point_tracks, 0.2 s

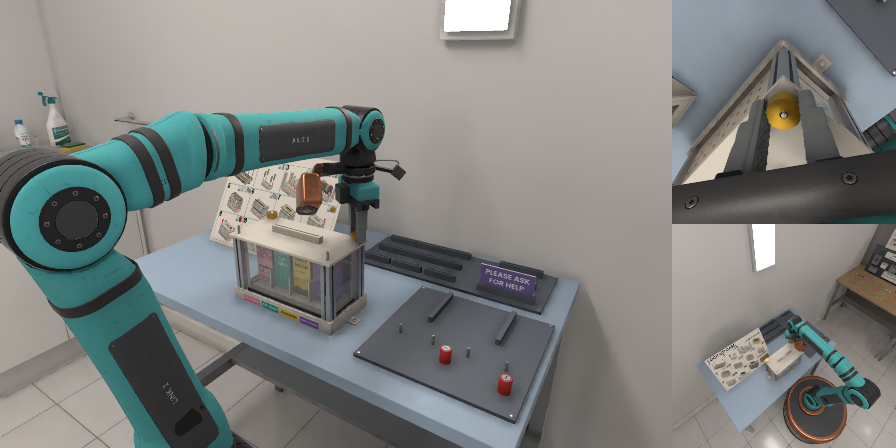R 46 21 968, 1 93 37, 35 35 -87, 24. Base. Camera 1377, -1 -93 -37
0: (357.1, 178.6, 0.924)
1: (352.6, 229.3, 0.987)
2: (360.7, 236.9, 0.949)
base: (0.000, 0.000, 0.000)

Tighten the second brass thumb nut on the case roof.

0: (357.3, 178.5, 0.924)
1: (355.5, 231.1, 0.978)
2: (357.9, 234.7, 0.959)
